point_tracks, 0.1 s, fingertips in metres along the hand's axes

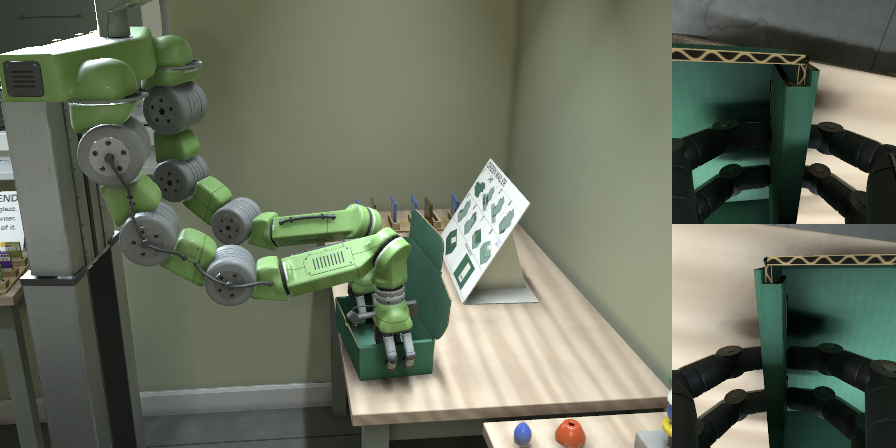R 122 290 1500, 9 94 33, -22 -30 93, 5, tips 18 -13 129, 18 8 126, -18 7 130, -18 -14 129. L 69 221 1722, 6 88 47, -23 -45 86, 6, tips 18 7 126, 18 -15 126, -18 -16 127, -18 5 130. Base. Camera 1599, -2 -94 -34
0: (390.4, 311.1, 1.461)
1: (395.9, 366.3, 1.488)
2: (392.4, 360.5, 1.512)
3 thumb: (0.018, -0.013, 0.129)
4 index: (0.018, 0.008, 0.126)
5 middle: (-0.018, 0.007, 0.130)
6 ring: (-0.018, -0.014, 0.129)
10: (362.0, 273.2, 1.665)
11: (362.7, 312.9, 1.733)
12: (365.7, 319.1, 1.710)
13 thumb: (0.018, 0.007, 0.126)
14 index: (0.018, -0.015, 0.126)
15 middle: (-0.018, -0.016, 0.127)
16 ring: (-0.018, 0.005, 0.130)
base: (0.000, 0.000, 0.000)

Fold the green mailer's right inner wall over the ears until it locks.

0: (390.7, 310.9, 1.462)
1: (395.9, 365.6, 1.491)
2: (393.1, 360.9, 1.510)
3 thumb: (0.018, -0.003, 0.123)
4 index: (0.018, -0.002, 0.119)
5 middle: (-0.018, -0.013, 0.114)
6 ring: (-0.018, 0.004, 0.118)
10: (362.4, 273.4, 1.665)
11: (363.3, 313.7, 1.731)
12: (365.5, 318.5, 1.713)
13 thumb: (0.018, 0.004, 0.124)
14 index: (0.018, -0.009, 0.123)
15 middle: (-0.018, 0.000, 0.118)
16 ring: (-0.018, -0.016, 0.114)
base: (0.004, 0.052, -0.063)
